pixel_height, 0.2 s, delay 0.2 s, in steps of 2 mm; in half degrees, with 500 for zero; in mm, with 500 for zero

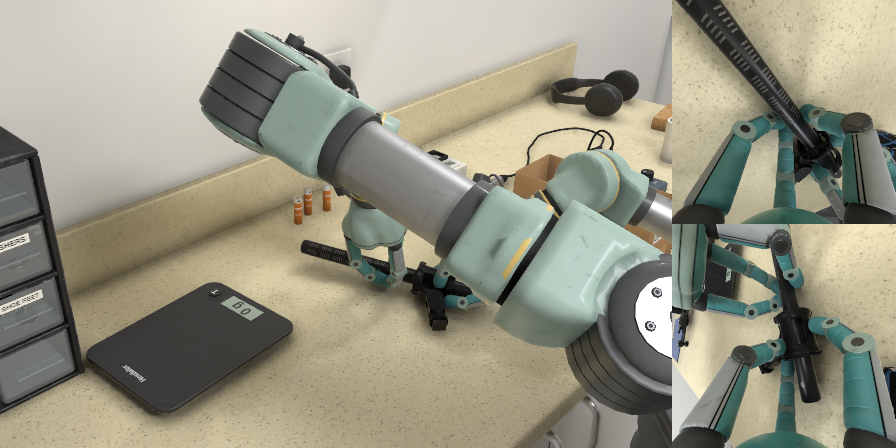R 147 570 858, -78 63 -3, 62 77 17, 32, tips 0 -1 145, 40 16 149, -20 18 149. L 68 585 892, 14 97 19, 47 -23 85, 10, tips 0 29 146, 4 -1 145, -6 -1 146. Camera 1514, 0 49 87, 100 0 0

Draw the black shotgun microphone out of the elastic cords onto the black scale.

R444281472499500500483t500512492i477491494m506496498 L382277462536500482520t500475488i468517471m534517470
